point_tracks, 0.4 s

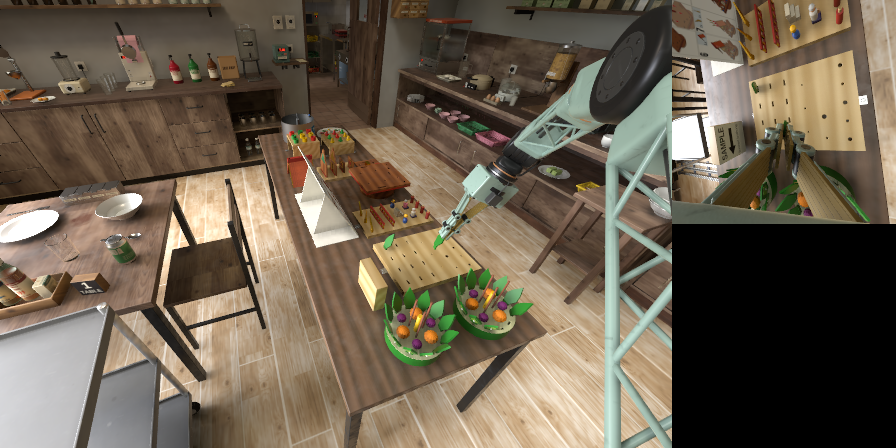R 387 28 955, -42 71 57, 91 31 29, 4. Base. Camera 788, 0 -77 -64
0: (469.9, 205.3, 0.887)
1: (443.1, 229.9, 0.952)
2: (448.7, 232.0, 0.959)
base: (0.000, 0.000, 0.000)

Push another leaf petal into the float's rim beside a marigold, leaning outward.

0: (514.2, 215.5, 0.802)
1: (480.6, 238.3, 0.882)
2: (487.4, 241.9, 0.884)
